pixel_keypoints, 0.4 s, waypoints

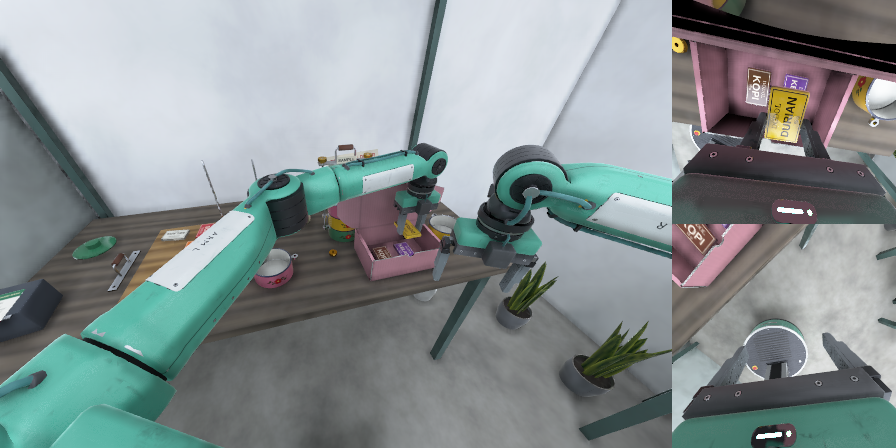R 257 104 428, 0 80 60, 97 14 -19, 110. L 220 13 673, -1 81 59, 97 -14 21, 49. Base. Camera 536, 0 -80 -60

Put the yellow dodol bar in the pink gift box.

R658506499596571500669589499 L585451510584501508566506511 B500500500
